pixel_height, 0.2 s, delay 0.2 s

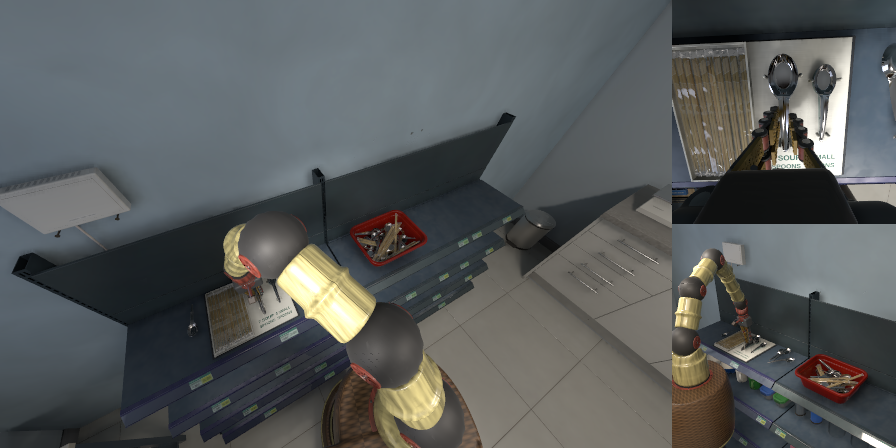R -325 895 400, -6 99 11, 88 0 47, 15. Base. Camera 956, 0 75 66, 100 -1 0

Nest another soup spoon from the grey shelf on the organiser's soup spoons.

R256292060500500500495 B500500500
